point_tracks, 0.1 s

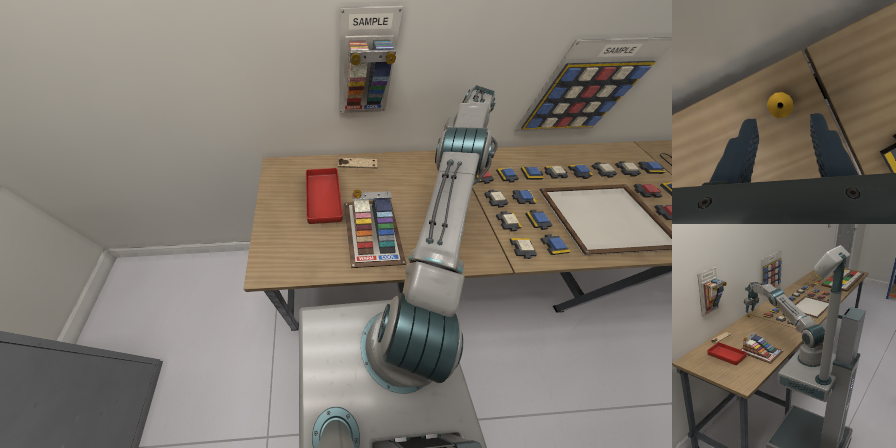R 451 -304 961, 9 32 94, 95 25 -17, 42. Base. Head -5 56. Camera 695, 0 -56 -83
0: (463.7, 123.3, 0.848)
1: (443.0, 143.3, 0.966)
2: (459.5, 146.4, 0.956)
base: (0.000, 0.000, 0.000)
head: (-0.086, 0.978)

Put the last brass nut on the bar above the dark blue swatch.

0: (463.5, 123.0, 0.849)
1: (442.9, 143.0, 0.968)
2: (459.3, 146.1, 0.957)
